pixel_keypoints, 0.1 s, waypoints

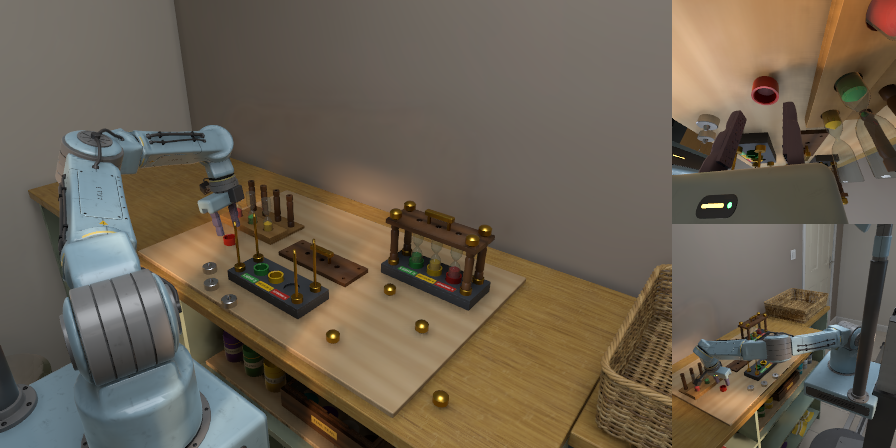R -252 -3 1235, 18 92 34, 51 -39 76, 45. Base. Camera 614, -1 -89 -45

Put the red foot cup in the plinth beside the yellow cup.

R387441507 B500500500
